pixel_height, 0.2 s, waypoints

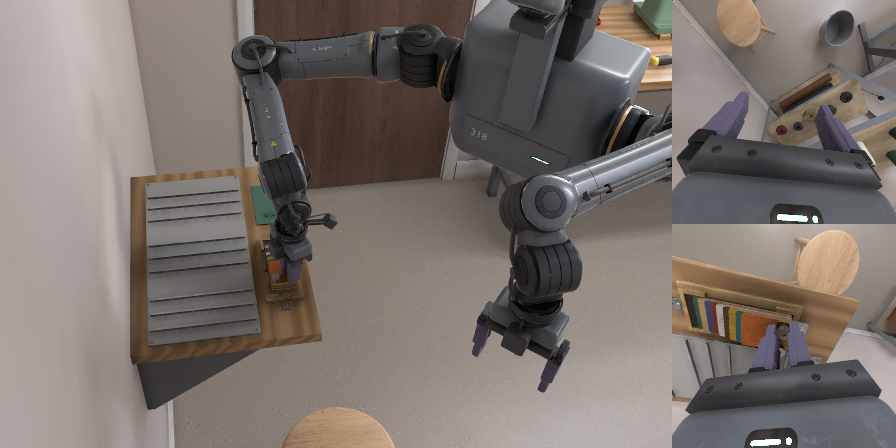R -39 1268 1102, 0 100 0, 54 0 -84, 17. L 299 918 640, 0 100 0, 83 0 -56, 94. Base. Camera 1331, 3 71 70, 100 -5 0

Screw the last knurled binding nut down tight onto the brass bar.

R290272063500500500504 L511361412 B500500500
